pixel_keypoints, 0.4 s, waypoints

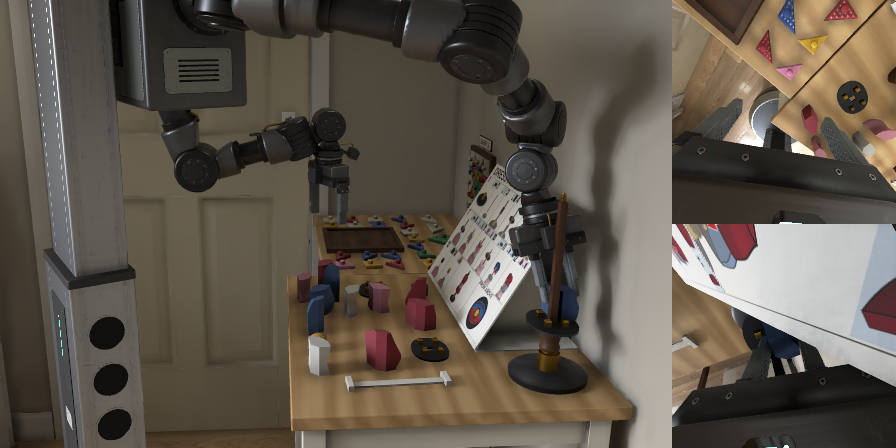R 370 114 1173, 22 98 -1, 98 -22 1, 37. L -19 -25 1662, -1 96 26, 53 23 -81, 110. Base. Camera 556, 1 -96 -26

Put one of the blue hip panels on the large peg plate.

R705496499700608500741594500 L491408500 B500500500
